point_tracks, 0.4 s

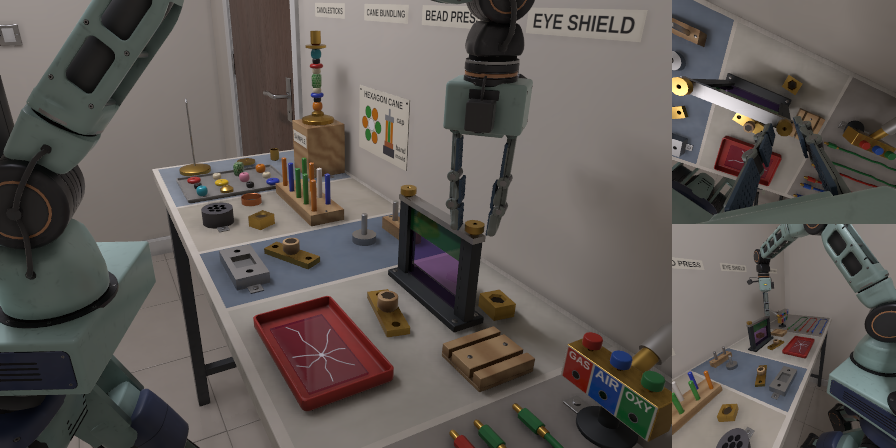R 192 -11 700, 1 91 41, 90 17 -41, 36. Base. Camera 461, -1 -91 -41
0: (483.7, 128.6, 0.650)
1: (454.3, 211.4, 0.711)
2: (495.1, 218.1, 0.689)
base: (0.000, 0.000, 0.000)

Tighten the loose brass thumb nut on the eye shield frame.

0: (483.8, 128.7, 0.650)
1: (458.9, 219.0, 0.688)
2: (489.5, 210.7, 0.712)
